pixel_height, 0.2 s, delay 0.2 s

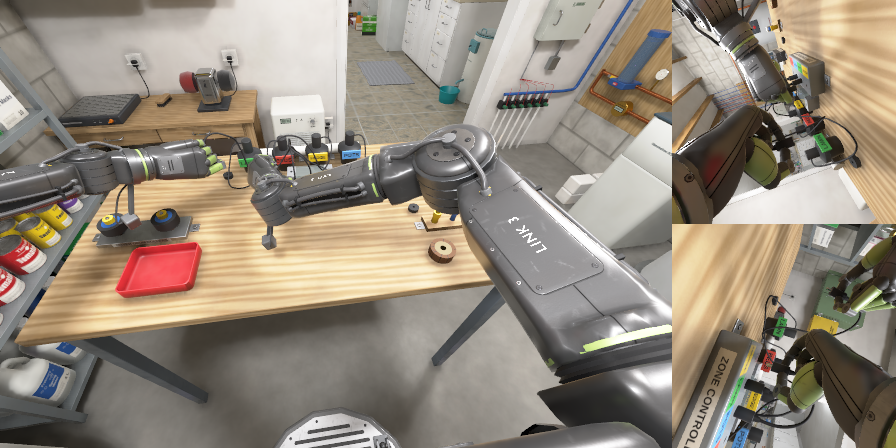R -138 418 547, 35 41 84, -92 -3 40, 2, tips 18 33 107, 18 56 110, 6 45 62, -10 43 55, -22 42 50. L -292 367 532, 8 41 91, -100 3 8, 2, tips 18 -34 106, 19 -58 106, 6 -45 62, -10 -43 55, -22 -42 51. Base. Camera 505, 0 74 67, 100 0 0

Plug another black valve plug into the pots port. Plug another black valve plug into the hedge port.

R280174086500500500498t501512494i504484489m500500499r500500500l501500500 L210160138500500500498t501491496i502510495m500499499r500500499l500499500 B500500500
